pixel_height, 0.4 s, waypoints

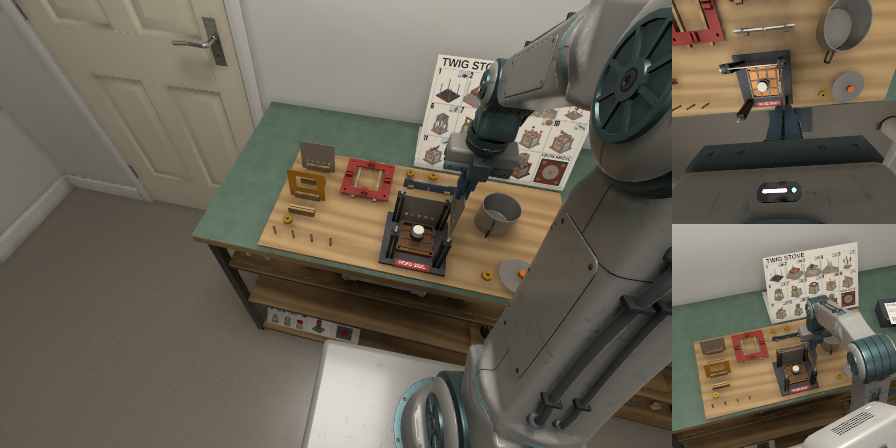R 247 488 425, 0 100 0, 97 0 -24, 2. Camera 709, 0 81 58, 100 0 0

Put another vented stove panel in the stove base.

R452210161500500500501
